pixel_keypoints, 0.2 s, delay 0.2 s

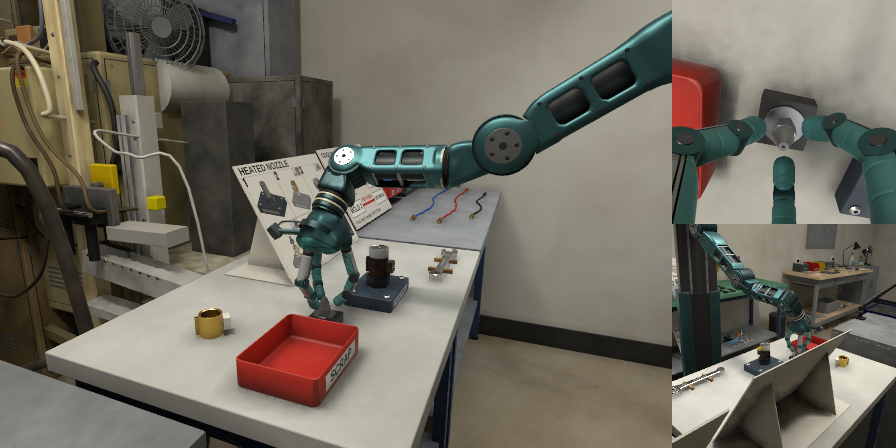R -21 133 786, 0 98 22, 65 -16 74, 33, tips 0 -25 152, 22 13 152, -21 12 152. Base. Camera 369, 0 -97 -24

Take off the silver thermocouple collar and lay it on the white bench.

R487473485477577482498565488t500500500i500500500m500500500 B500500500
